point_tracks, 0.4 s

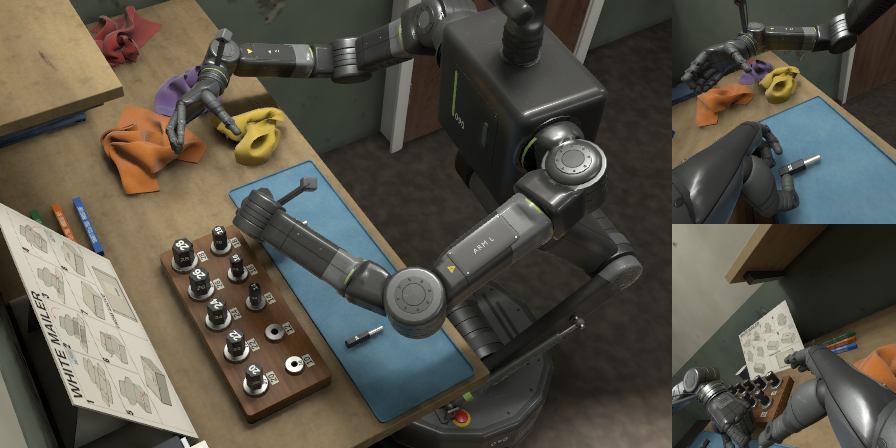R -251 -173 1557, 41 82 -39, -87 24 -42, 96, tips 15 -12 123, 21 106 124, 4 106 125, -13 107 122, -28 104 102. L -109 2 1553, 29 48 83, 47 68 -56, 18, tips 17 -24 106, 17 -71 108, 6 -43 74, -10 -40 66, -21 -39 59. Base. Camera 1227, 3 -65 -76
0: (186.1, 88.4, 1.603)
1: (234.3, 129.3, 1.581)
2: (178.5, 140.6, 1.532)
3: (0.015, -0.012, 0.123)
4: (0.021, 0.106, 0.124)
5: (0.004, 0.106, 0.125)
6: (-0.013, 0.107, 0.122)
7: (-0.028, 0.104, 0.102)
10: (256.4, 192.5, 1.454)
11: (283.6, 230.7, 1.542)
12: (275.2, 217.5, 1.563)
13: (0.017, -0.024, 0.106)
14: (0.017, -0.071, 0.108)
15: (0.006, -0.043, 0.074)
16: (-0.010, -0.040, 0.066)
17: (-0.021, -0.039, 0.059)
base: (0.000, 0.000, 0.000)

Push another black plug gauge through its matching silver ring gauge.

0: (186.2, 88.4, 1.603)
1: (234.4, 129.3, 1.581)
2: (178.6, 140.6, 1.532)
10: (256.6, 193.5, 1.462)
11: (284.0, 231.1, 1.551)
12: (275.4, 217.7, 1.572)
13: (0.017, -0.024, 0.107)
14: (0.017, -0.071, 0.107)
